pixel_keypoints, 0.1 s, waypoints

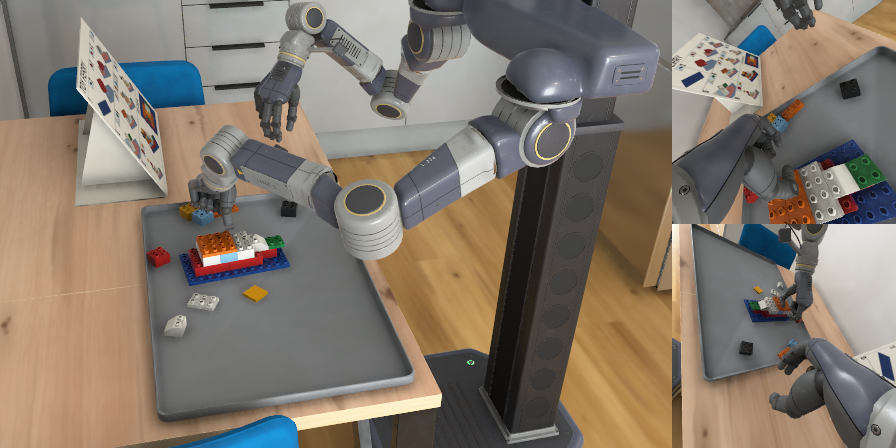R -112 -198 1720, -2 84 54, -51 46 -73, 36, tips 15 21 124, 23 73 126, 6 72 126, -10 40 66, -21 39 60. L -215 -6 1554, -2 84 54, 39 50 -77, 18, tips 17 -23 107, 17 -69 108, 6 -43 74, -10 -40 66, -21 -39 59. Base. Camera 907, 2 -84 -54

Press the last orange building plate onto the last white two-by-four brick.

R445279500452352499440365501t500500500i500500500m500500500r500500500l500500500 L384405529391493527384477529t500500499i501503499m500500500r500500499l500500500 B500500500
